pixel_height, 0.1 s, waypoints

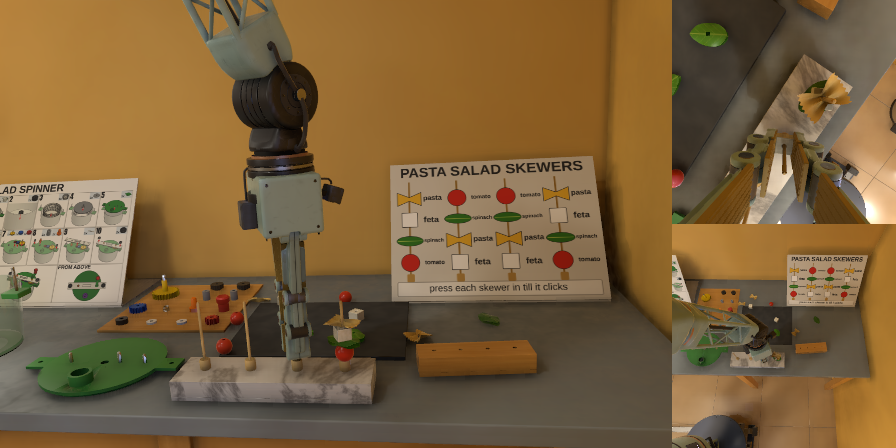R -80 324 750, 0 100 0, 29 0 -96, 20. Base. Camera 404, -1 21 98, 100 6 0

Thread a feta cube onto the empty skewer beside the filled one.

R294340077500501499480 B500500500
